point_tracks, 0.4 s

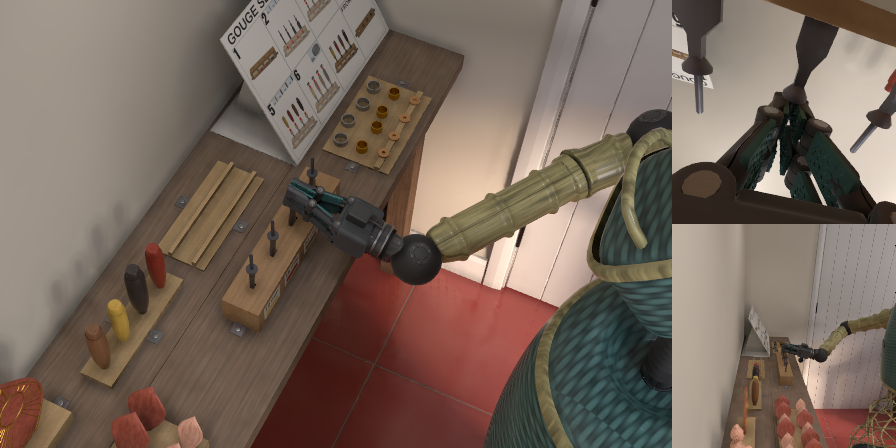R -67 -49 1702, -88 -47 6, -43 73 -54, 5. Base. Camera 1497, 3 -58 -81
0: (357.6, 227.5, 1.696)
1: (298.7, 188.8, 1.709)
2: (292.3, 199.1, 1.696)
base: (0.000, 0.000, 0.000)

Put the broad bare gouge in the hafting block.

0: (357.2, 227.5, 1.696)
1: (301.7, 183.6, 1.716)
2: (288.5, 204.5, 1.689)
